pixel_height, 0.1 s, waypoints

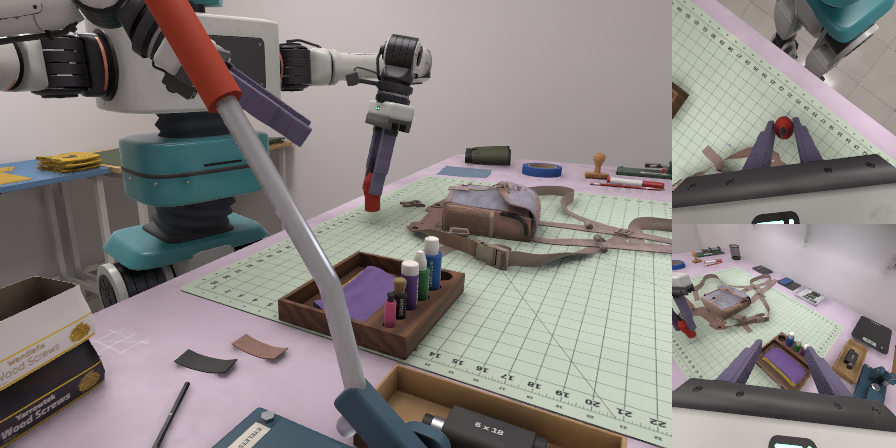R -46 62 596, 82 58 5, 7 0 -100, 80. L 73 214 945, -20 98 -6, -25 1 97, 33. Base. Camera 291, 0 30 96, 100 0 0

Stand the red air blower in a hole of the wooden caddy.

R298127229500500500500 L379187086501491500496 B500500500
